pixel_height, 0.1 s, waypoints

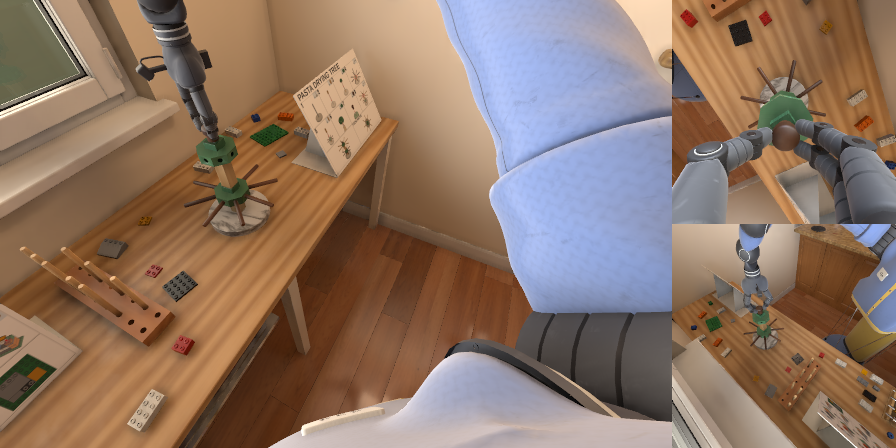R -300 379 624, 1 100 2, -53 -1 85, 26, tips 0 -25 176, 15 23 178, -15 23 177. Base. Camera 688, 0 76 65, 100 0 0

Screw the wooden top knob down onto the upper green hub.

R207125309500475500511t500494500i500507500m500507500 B501499500
